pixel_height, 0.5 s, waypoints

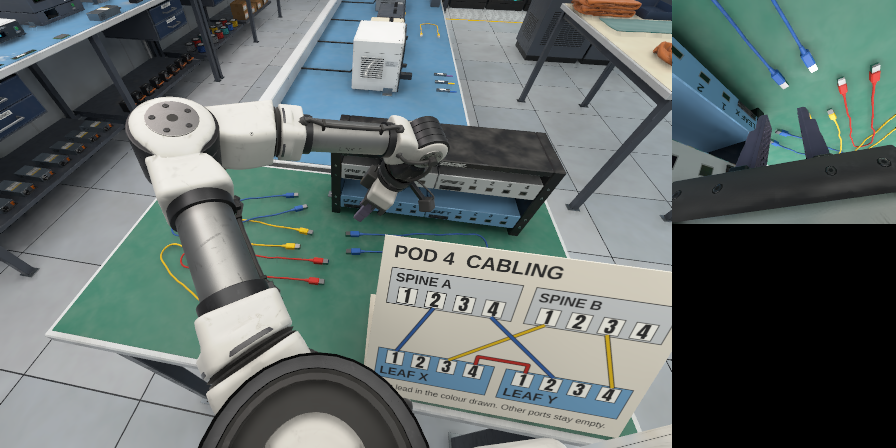R 61 482 448, -38 91 16, -37 1 -93, 32. Base. Head -10 50. Camera 591, 0 77 64, 100 0 0

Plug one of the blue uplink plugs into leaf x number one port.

R357222055500494500500 B500500500
